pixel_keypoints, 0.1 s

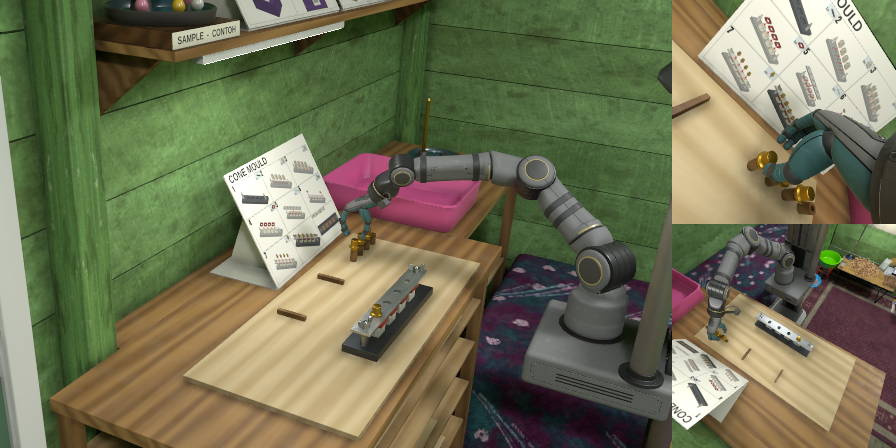R 49 24 1901, -5 92 39, -90 -21 38, 32, tips 13 17 104, 18 62 105, 3 62 105. Base. Camera 854, 5 -92 -39

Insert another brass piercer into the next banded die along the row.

R520456504525524505510518503t500505500i500495500m500495500 B500500500
